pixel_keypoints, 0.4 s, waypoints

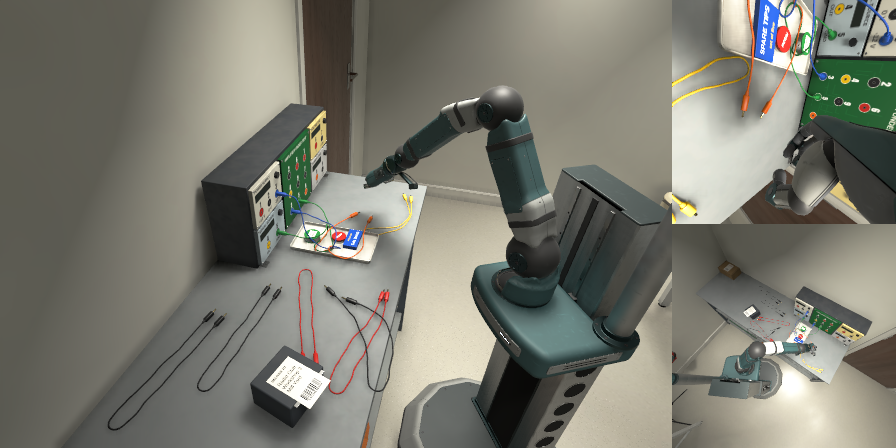R 157 -144 1456, 22 6 97, -94 28 20, 11, tips 17 28 106, 17 66 108, 7 43 75. Base. Camera 857, 0 -81 -58

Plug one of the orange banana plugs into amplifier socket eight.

R530470508534486507529485505t500500500i500500500m500500500
